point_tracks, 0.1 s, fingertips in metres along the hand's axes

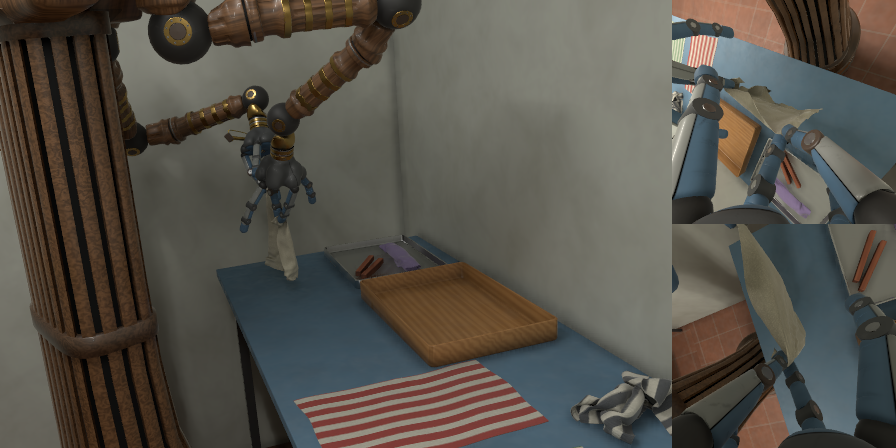R -153 -30 1862, -8 81 58, 67 48 -57, 0, tips 0 -5 181, 116 0 177, -3 12 184, -116 0 177. L -203 -113 2035, 15 95 -25, -97 19 13, 0, tips 0 9 182, 123 0 175, 0 -7 182, -116 0 177. Base. Camera 725, -8 -96 -26
0: (280.0, 174.2, 1.792)
1: (276.1, 210.3, 1.867)
2: (280.7, 213.8, 1.856)
3 thumb: (0.000, -0.005, 0.181)
4 index: (0.116, 0.000, 0.177)
5 middle: (-0.003, 0.012, 0.184)
6 ring: (-0.116, 0.000, 0.177)
10: (261.3, 147.1, 2.066)
11: (263.2, 185.3, 2.037)
12: (269.7, 184.0, 2.034)
13 thumb: (0.000, 0.009, 0.182)
14 index: (0.123, 0.000, 0.175)
15 middle: (0.000, -0.007, 0.182)
16 ring: (-0.116, 0.000, 0.177)
base: (0.000, 0.000, 0.000)

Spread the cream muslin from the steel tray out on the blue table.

0: (280.1, 174.3, 1.792)
1: (276.2, 210.3, 1.867)
2: (280.8, 213.8, 1.856)
3 thumb: (0.000, 0.017, 0.169)
4 index: (0.116, 0.000, 0.176)
5 middle: (0.000, -0.022, 0.163)
10: (261.5, 147.3, 2.066)
11: (263.3, 185.6, 2.037)
12: (270.0, 184.2, 2.034)
13 thumb: (0.000, -0.015, 0.167)
14 index: (0.130, 0.000, 0.170)
15 middle: (0.000, 0.024, 0.163)
16 ring: (-0.116, 0.000, 0.176)
